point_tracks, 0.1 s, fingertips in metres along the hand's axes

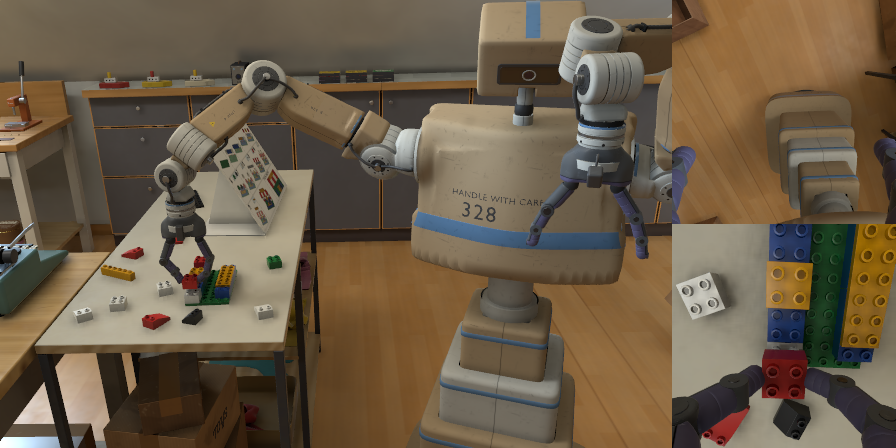R -316 114 1344, 3 92 38, 100 -5 2, 25, tips 0 -21 145, 0 21 146. L 363 28 898, 3 93 38, -93 -11 35, 126, tips 0 75 146, 0 -74 147. Base. Camera 666, -3 -93 -38
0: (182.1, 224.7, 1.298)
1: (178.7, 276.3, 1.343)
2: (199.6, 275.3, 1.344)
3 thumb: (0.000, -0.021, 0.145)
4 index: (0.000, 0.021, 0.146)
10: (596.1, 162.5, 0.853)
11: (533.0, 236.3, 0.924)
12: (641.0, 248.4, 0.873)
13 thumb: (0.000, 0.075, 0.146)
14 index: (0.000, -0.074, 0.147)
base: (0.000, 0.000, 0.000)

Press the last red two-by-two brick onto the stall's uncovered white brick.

0: (182.5, 226.3, 1.301)
1: (182.4, 277.6, 1.345)
2: (196.4, 277.0, 1.346)
3 thumb: (0.000, 0.001, 0.136)
4 index: (0.000, -0.011, 0.130)
10: (596.3, 162.5, 0.853)
11: (533.1, 236.2, 0.924)
12: (641.2, 248.4, 0.873)
